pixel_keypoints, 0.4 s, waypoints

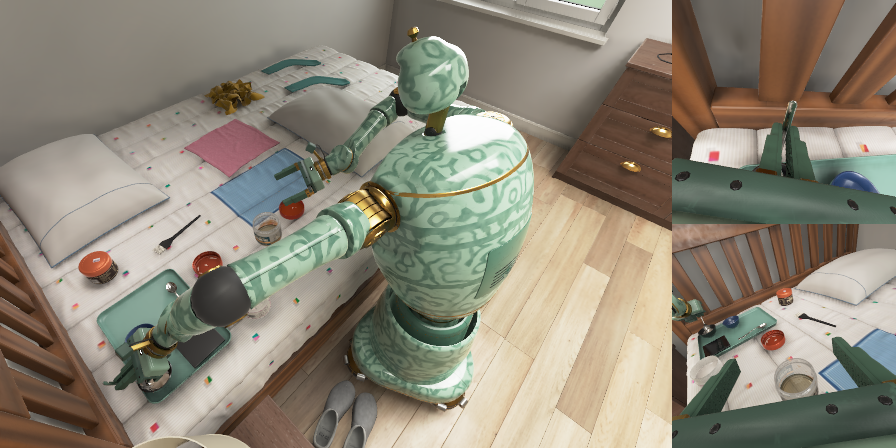R -165 -110 1021, -90 43 3, -32 -72 61, 110. L -491 361 755, -70 70 12, -55 -65 53, 7. Base. Camera 923, 2 -65 -76

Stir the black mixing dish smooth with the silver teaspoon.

R481421500 L319685496286729496288742500
